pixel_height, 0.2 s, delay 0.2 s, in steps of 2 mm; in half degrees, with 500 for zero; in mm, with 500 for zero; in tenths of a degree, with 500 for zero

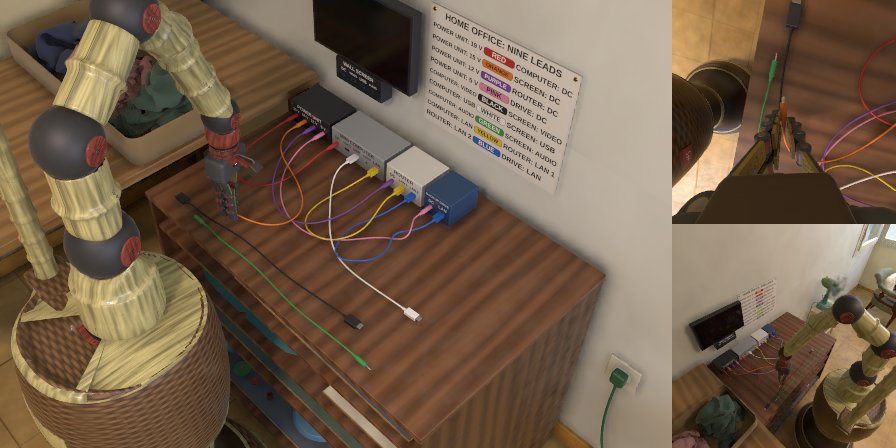R -274 1293 1334, -4 100 2, 49 0 87, 10. Base. Camera 2063, -2 71 70, 100 2 0

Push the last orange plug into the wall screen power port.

R194180405501547502496 B500500500
